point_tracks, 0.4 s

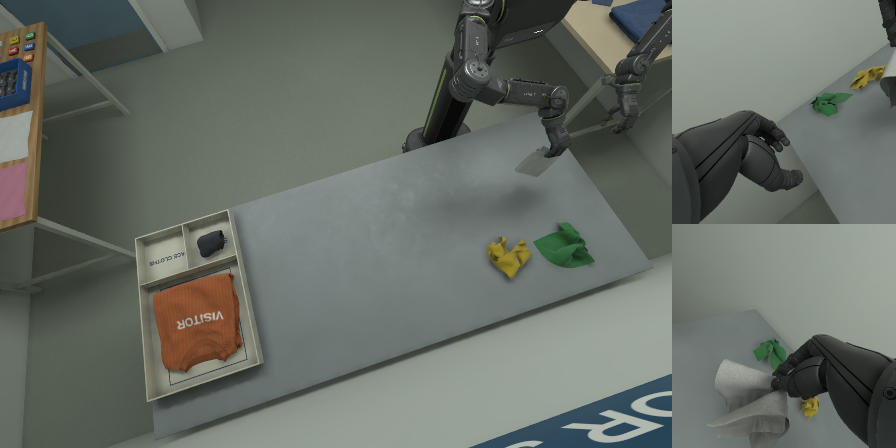R 769 -252 1073, 15 49 86, 45 74 -50, 0, tips 15 36 105, 19 46 107, 3 38 105, -10 38 102, -23 40 92. L 1014 -359 1122, -9 62 78, -17 -78 60, 35, tips 13 -15 105, 17 -63 105, 3 -63 105, -10 -64 102, -23 -66 92. Base. Camera 1187, -7 -35 -93
0: (569.2, 126.1, 0.970)
1: (549.4, 150.2, 1.078)
2: (553.9, 153.7, 1.068)
3: (0.015, 0.036, 0.105)
4: (0.019, 0.046, 0.107)
5: (0.003, 0.038, 0.105)
6: (-0.010, 0.038, 0.102)
7: (-0.023, 0.040, 0.092)
10: (636.2, 95.8, 1.029)
11: (602.9, 122.1, 1.139)
12: (613.4, 130.9, 1.106)
13: (0.013, -0.015, 0.105)
14: (0.017, -0.063, 0.105)
15: (0.003, -0.063, 0.105)
16: (-0.010, -0.064, 0.102)
17: (-0.023, -0.066, 0.092)
base: (0.000, 0.000, 0.000)

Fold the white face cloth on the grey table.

0: (572.8, 122.7, 0.954)
1: (552.2, 147.5, 1.063)
2: (556.8, 151.0, 1.053)
3: (0.020, 0.077, 0.075)
4: (0.014, 0.017, 0.091)
5: (0.006, 0.026, 0.097)
6: (-0.010, 0.039, 0.102)
10: (633.7, 106.2, 1.043)
11: (593.4, 129.2, 1.142)
12: (604.0, 138.8, 1.113)
15: (0.003, -0.064, 0.105)
